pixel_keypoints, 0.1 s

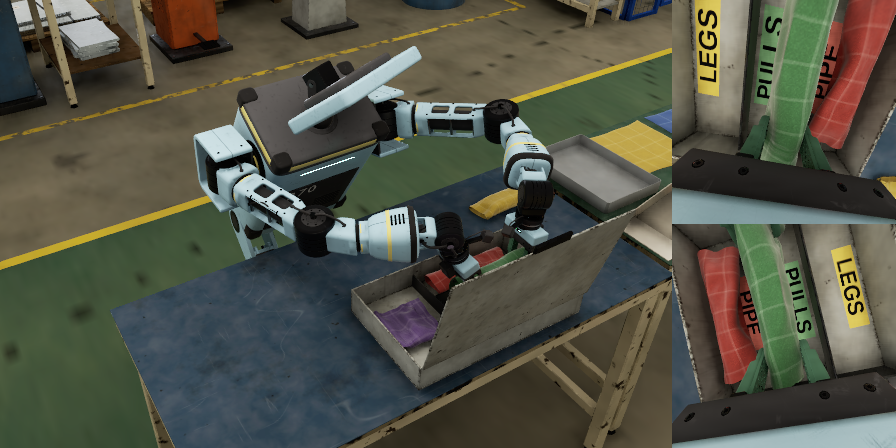R 329 148 1765, 34 62 71, 48 53 -70, 42. L 473 97 1830, -6 81 58, -47 -54 70, 40. Base. Camera 1272, -1 -80 -61

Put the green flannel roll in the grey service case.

R618546503623579500635598504 L688501502673548500684565504 B500500500
